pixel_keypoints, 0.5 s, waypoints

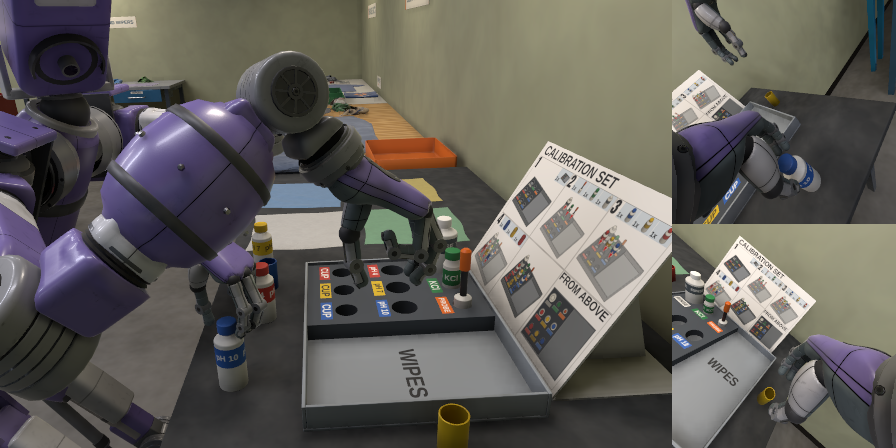R 56 52 549, 3 93 36, 98 -10 19, 44, tips 15 17 124, 24 76 125, 6 76 125, -10 40 66. L -154 136 708, 2 93 36, -90 -13 41, 45, tips 15 -17 125, 24 -77 125, 7 -77 125, -10 -40 66. Base. Camera 480, -3 -93 -36

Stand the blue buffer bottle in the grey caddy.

R551409500524575500576564500t500500500i500500500m500500500r500500500 L382526500376638496407650503t500495499i500505500m500506500r500500500 B500500500
